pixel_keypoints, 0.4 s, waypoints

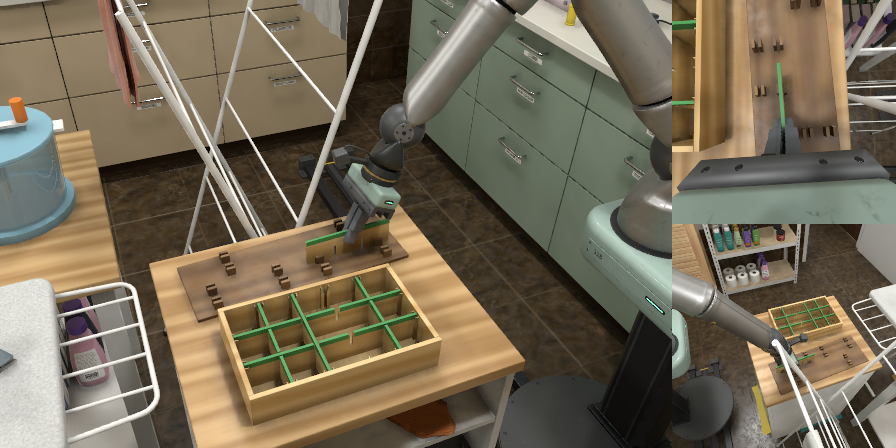R 24 20 1178, -39 82 41, -42 -56 71, 3. Camera 787, 0 -79 -61

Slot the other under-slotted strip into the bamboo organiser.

R540418490515507492510499489
